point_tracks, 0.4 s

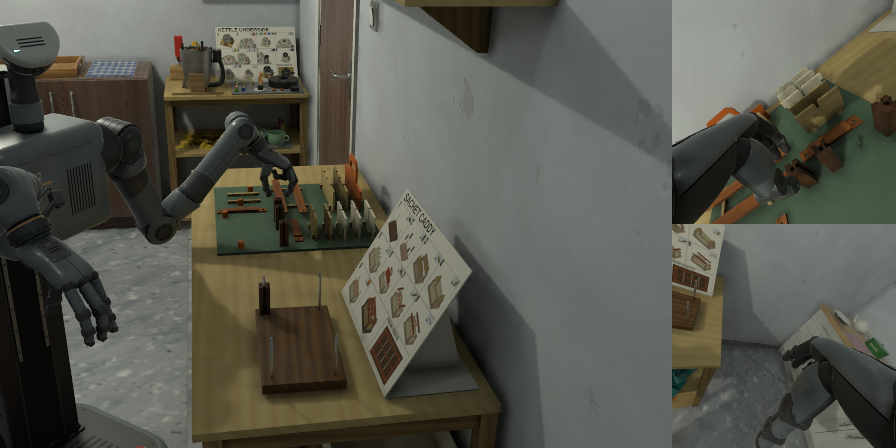R -399 145 1153, -2 91 40, 87 22 -44, 96, tips 17 -13 122, 29 106 123, 6 107 125, -18 107 121. L -166 -93 2135, -2 92 40, -98 5 -17, 35, tips 17 -21 124, 26 -72 124, 6 -72 124, -13 -40 67. Base. Camera 879, 2 -91 -40
0: (67.9, 246.7, 1.104)
1: (51.2, 306.6, 1.179)
2: (104.8, 327.0, 1.127)
3: (0.017, -0.013, 0.122)
4: (0.029, 0.106, 0.123)
5: (0.006, 0.107, 0.125)
6: (-0.018, 0.107, 0.121)
10: (276.6, 150.6, 2.088)
11: (267.5, 191.1, 2.131)
12: (286.5, 190.2, 2.140)
13: (0.017, -0.021, 0.124)
14: (0.026, -0.072, 0.124)
15: (0.006, -0.072, 0.124)
16: (-0.013, -0.040, 0.067)
base: (0.000, 0.000, 0.000)

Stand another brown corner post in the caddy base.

0: (67.9, 246.8, 1.104)
1: (51.2, 306.6, 1.178)
2: (104.8, 327.1, 1.127)
10: (276.9, 158.6, 2.096)
11: (267.8, 198.7, 2.138)
12: (286.7, 197.9, 2.148)
14: (0.025, -0.072, 0.124)
16: (-0.013, -0.040, 0.066)
